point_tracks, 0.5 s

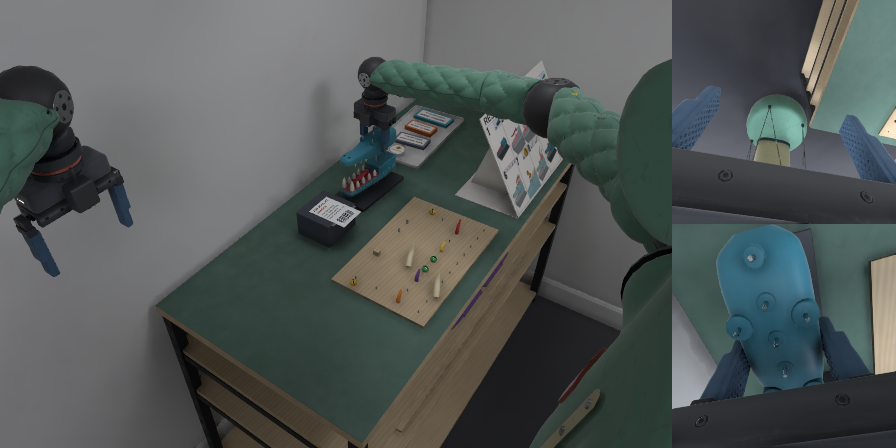R 109 -228 1588, 4 76 65, 77 39 -50, 58. L -341 23 777, 4 76 64, 58 -54 61, 110. Base. Camera 1007, -4 -76 -65
0: (373.7, 104.0, 1.509)
1: (362.5, 137.7, 1.607)
2: (384.9, 146.5, 1.568)
10: (57.4, 168.0, 0.700)
11: (126.2, 214.9, 0.817)
12: (46.1, 267.5, 0.738)
base: (0.000, 0.000, 0.000)

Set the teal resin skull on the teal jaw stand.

0: (373.5, 108.5, 1.520)
1: (363.5, 142.3, 1.615)
2: (382.9, 150.2, 1.580)
10: (57.3, 168.1, 0.701)
11: (126.1, 214.9, 0.817)
12: (46.1, 267.5, 0.739)
